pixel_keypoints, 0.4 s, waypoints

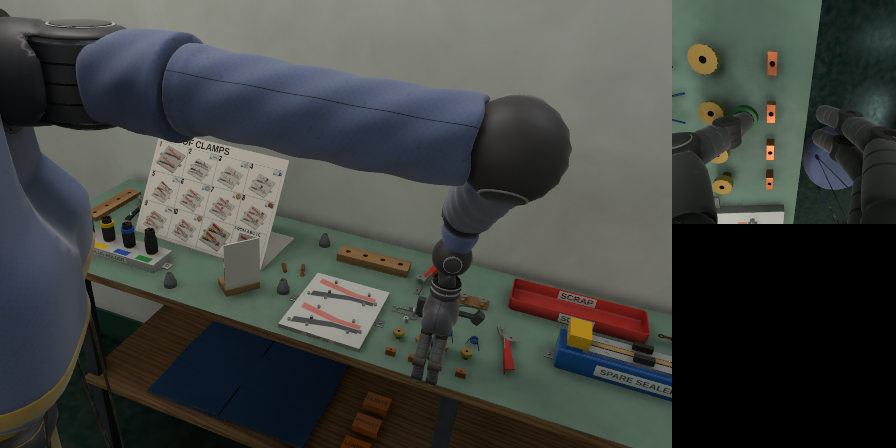R 201 297 1201, -8 89 44, -37 38 -85, 70, tips 0 -47 175, 15 45 177, -15 45 177. Base. Camera 863, 6 -87 -49

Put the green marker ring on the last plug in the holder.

R659660465650710470644753463t500499501i500500500m500500500 B500500500
